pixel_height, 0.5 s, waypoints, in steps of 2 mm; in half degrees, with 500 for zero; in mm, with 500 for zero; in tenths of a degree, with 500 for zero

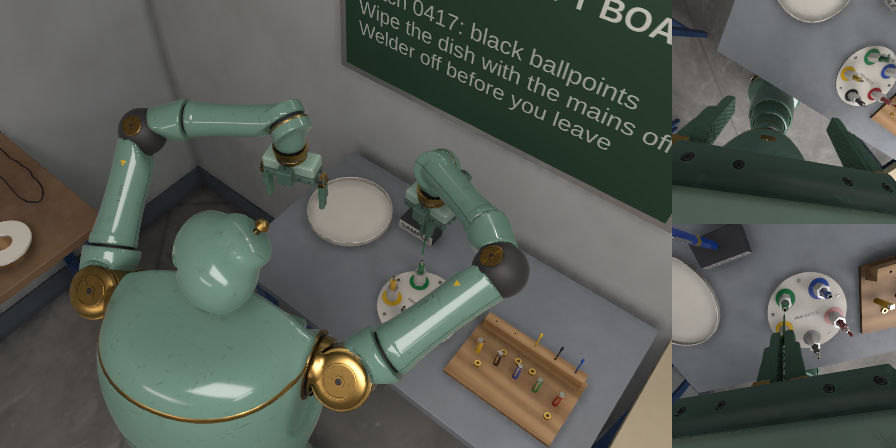R 176 1090 816, -1 100 1, 72 1 -70, 4. L -111 965 825, 0 100 0, 93 0 -36, 110. Base. Camera 2166, -2 79 61, 100 3 0

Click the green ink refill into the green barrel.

R424242515501500498496 L296194600 B500500500
